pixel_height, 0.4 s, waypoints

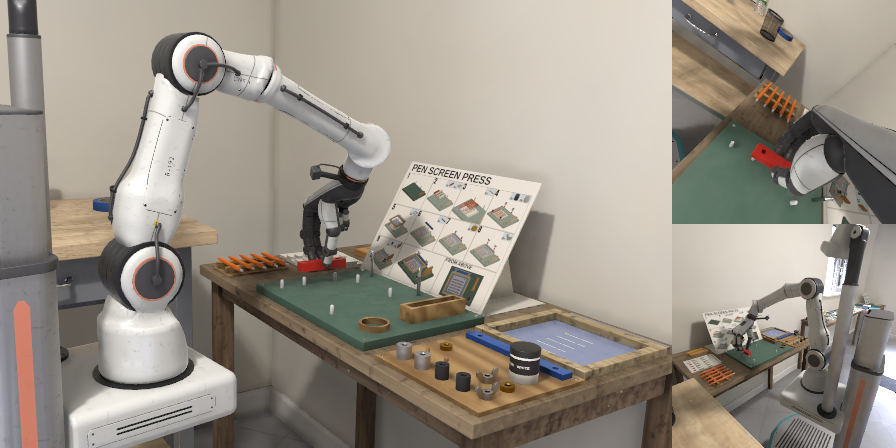R -22 386 1550, -1 100 -2, -52 1 85, 19, tips 22 46 176, 34 86 178, 9 87 178, -14 61 79, -31 59 72. Base. Camera 455, 1 20 98, 100 -3 0

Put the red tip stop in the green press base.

R319257066501499501486t502514496i499492498m500494497r500500500l501500501 B500500500
